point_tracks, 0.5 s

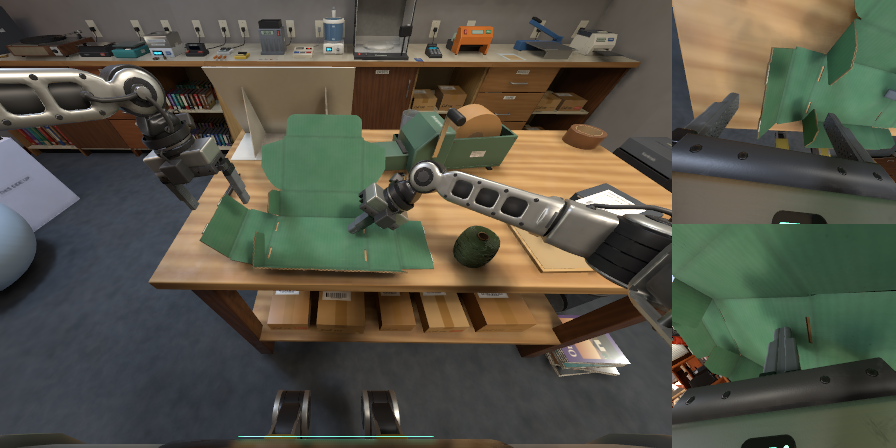R 44 10 557, -65 48 58, 76 44 48, 0. L -247 -50 467, 18 66 73, 98 -9 -16, 110. Base. Head 0 49. Camera 439, 0 -66 -75
0: (391.1, 200.7, 0.487)
1: (349.7, 225.1, 0.552)
2: (355.5, 228.6, 0.562)
10: (176.4, 147.0, 0.379)
11: (245.4, 195.4, 0.457)
12: (189.3, 202.4, 0.478)
base: (0.000, 0.000, 0.000)
head: (0.000, 0.849)

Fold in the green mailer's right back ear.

0: (388.6, 204.9, 0.495)
1: (348.5, 229.1, 0.560)
2: (354.4, 232.5, 0.570)
10: (196.8, 144.0, 0.371)
11: (251.6, 191.7, 0.468)
12: (205.1, 206.3, 0.449)
head: (-0.002, 0.848)
